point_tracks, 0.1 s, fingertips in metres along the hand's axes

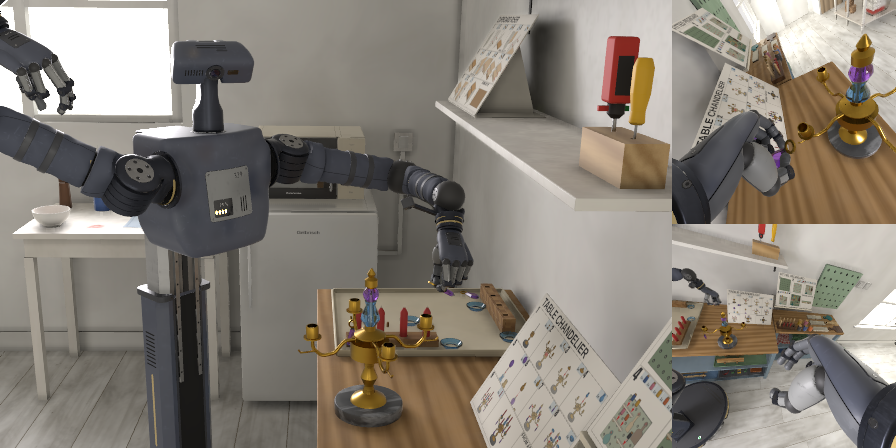R -478 -203 1273, 15 83 54, 89 13 -45, 38, tips 15 21 124, 24 73 125, 7 73 125, -10 40 66, -22 39 59. L 228 149 1681, -19 95 24, -20 -27 94, 1, tips 18 -34 107, 19 -56 108, 7 -44 68, -10 -42 60, -22 -40 54. Base. Camera 829, 1 -96 -26
0: (24.9, 33.9, 1.209)
1: (39.1, 101.6, 1.286)
2: (63.6, 103.7, 1.260)
3 thumb: (0.015, 0.021, 0.124)
4 index: (0.024, 0.073, 0.125)
5 middle: (0.007, 0.073, 0.125)
6 ring: (-0.010, 0.040, 0.066)
7 little: (-0.022, 0.039, 0.059)
10: (450.0, 238.8, 1.652)
11: (436.0, 288.2, 1.691)
12: (439.1, 291.7, 1.671)
13 thumb: (0.018, -0.034, 0.107)
14 index: (0.019, -0.056, 0.108)
15 middle: (0.007, -0.044, 0.068)
16 ring: (-0.010, -0.042, 0.060)
17 little: (-0.022, -0.040, 0.054)
base: (0.000, 0.000, 0.000)

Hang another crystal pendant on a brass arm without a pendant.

0: (25.1, 34.0, 1.209)
1: (39.2, 101.7, 1.286)
2: (63.8, 103.7, 1.260)
7 little: (-0.021, 0.039, 0.059)
10: (463.6, 256.9, 1.648)
11: (437.8, 302.9, 1.681)
12: (440.5, 306.4, 1.662)
13 thumb: (0.018, -0.036, 0.105)
14 index: (0.019, -0.054, 0.107)
15 middle: (0.006, -0.044, 0.067)
17 little: (-0.021, -0.040, 0.054)
base: (0.000, 0.000, -0.001)
